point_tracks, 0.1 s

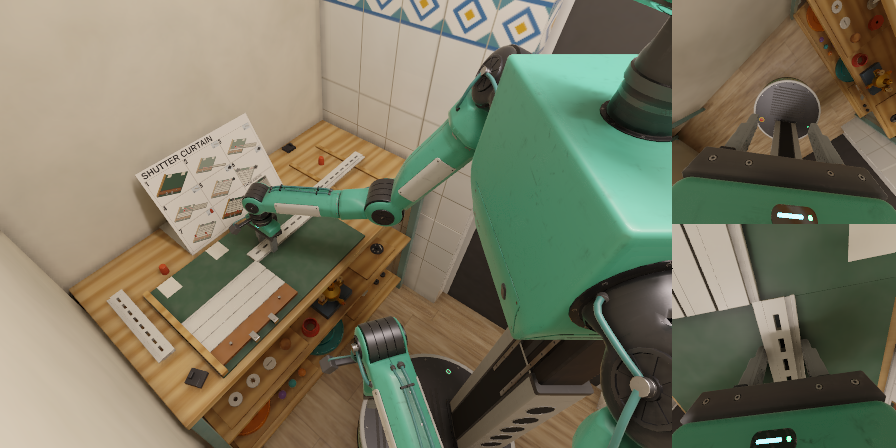R -223 65 1218, 1 66 75, -77 -47 42, 49. L 74 336 787, 0 66 75, 0 -75 66, 74. Base. Camera 980, 0 -66 -75
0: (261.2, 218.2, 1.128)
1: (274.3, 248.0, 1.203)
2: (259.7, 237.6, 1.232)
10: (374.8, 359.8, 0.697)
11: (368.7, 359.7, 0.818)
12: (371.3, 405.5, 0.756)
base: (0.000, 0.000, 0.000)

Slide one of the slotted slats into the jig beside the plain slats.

0: (259.7, 220.1, 1.125)
1: (271.7, 249.1, 1.202)
2: (259.2, 240.1, 1.227)
10: (374.7, 359.7, 0.697)
11: (368.6, 359.5, 0.818)
12: (371.3, 405.4, 0.756)
